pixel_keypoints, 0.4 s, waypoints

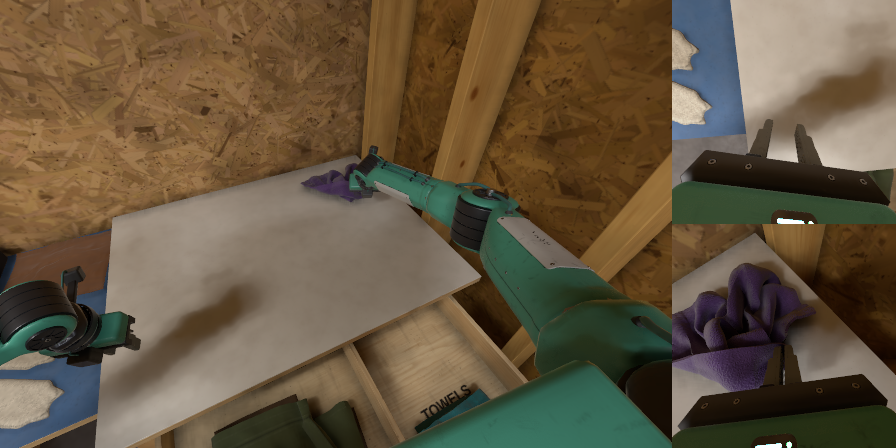R 101 -113 1043, 3 17 98, 100 1 -3, 4. L -408 233 573, -5 54 84, 98 -14 15, 33. Base. Head -20 43. Camera 784, 0 -73 -69

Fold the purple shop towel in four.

R531434498523450499532450498 L246658500 B500500500
